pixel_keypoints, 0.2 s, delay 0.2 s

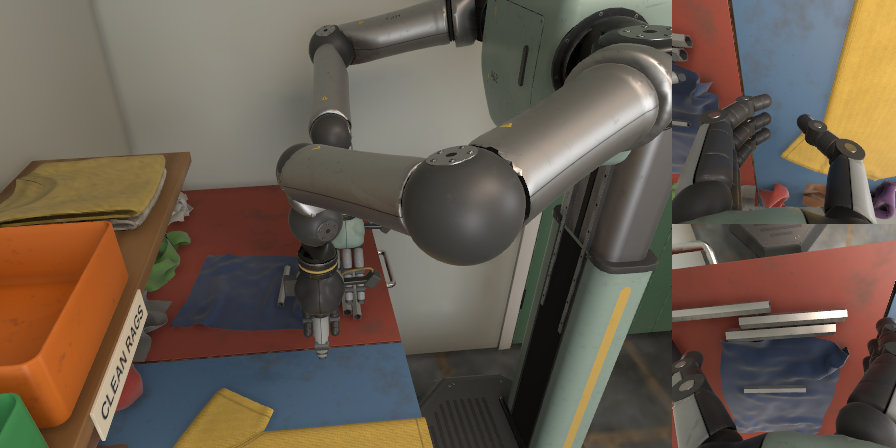R 21 103 1050, 3 85 52, 5 52 -85, 126, tips 0 -99 128, 23 98 131, 0 97 132, -23 97 132. L -24 190 822, 2 84 54, 5 53 -84, 30, tips 0 25 145, 23 -23 147, 0 -23 147, -23 -23 147. Base. Camera 1511, -3 -84 -54

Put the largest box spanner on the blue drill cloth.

R508503503t500502502i500498501m500498501r500498501 L482585500485688497485652502t500500500i500500500m500499500r500500500 B500500500
